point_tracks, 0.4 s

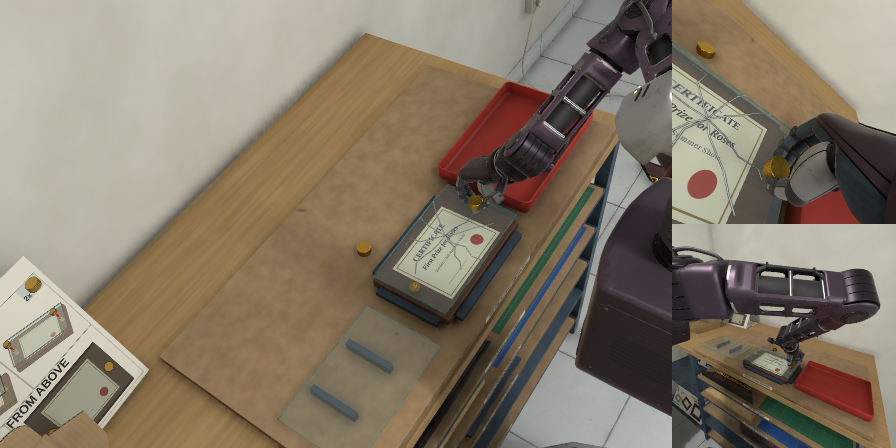R 261 -44 1306, 16 62 77, -70 -48 53, 19, tips 12 24 104, 20 56 105, 5 56 105, -8 36 47, -18 35 43. Base. Camera 1089, -15 -62 -77
0: (474.9, 154.6, 1.214)
1: (483.9, 204.4, 1.296)
2: (467.0, 194.6, 1.317)
3: (0.012, 0.024, 0.104)
4: (0.020, 0.056, 0.105)
5: (0.005, 0.056, 0.105)
6: (-0.008, 0.036, 0.047)
7: (-0.018, 0.035, 0.043)
base: (0.000, 0.000, 0.000)

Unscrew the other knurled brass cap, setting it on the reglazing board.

0: (475.6, 153.5, 1.213)
1: (481.4, 199.8, 1.301)
2: (468.9, 196.7, 1.310)
3: (0.013, 0.034, 0.101)
4: (0.019, 0.050, 0.103)
5: (0.006, 0.049, 0.103)
6: (-0.009, 0.036, 0.047)
